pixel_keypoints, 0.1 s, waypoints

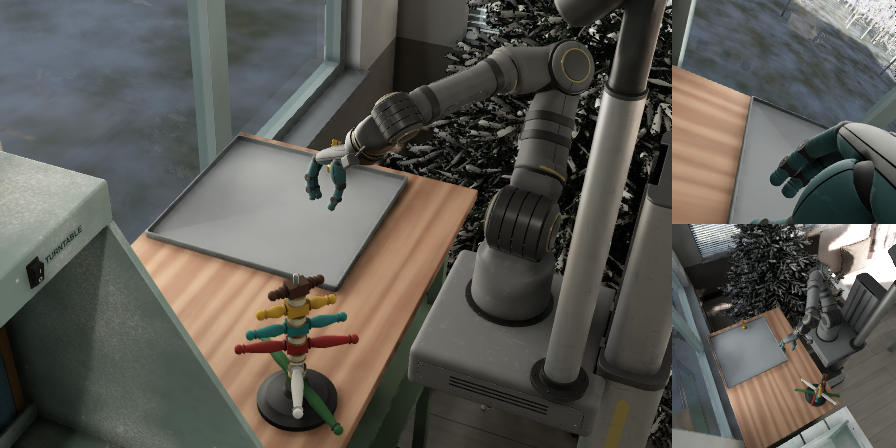R -21 -42 1596, -18 87 45, -68 -44 59, 28, tips 13 19 104, 18 60 105, 3 60 105. Base. Camera 1149, 2 -80 -60

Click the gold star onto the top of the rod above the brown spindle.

R494351525499453530477436530t500500500i500501500m500501500 B500500500
